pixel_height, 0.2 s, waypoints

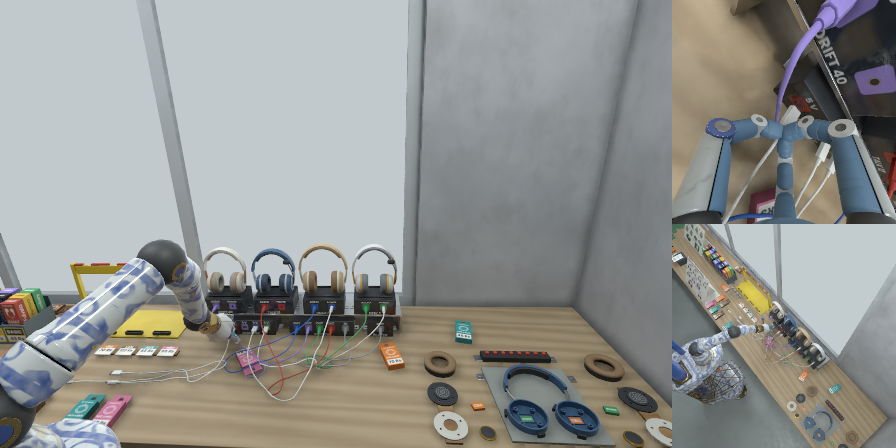R -397 750 1031, 9 72 68, 93 -31 21, 1, tips 0 -9 132, 5 3 130, -8 6 133. Base. Camera 784, -1 33 94, 100 4 0

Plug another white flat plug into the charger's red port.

R231330034501500500506t500516489i483490484m521487480 B500500500
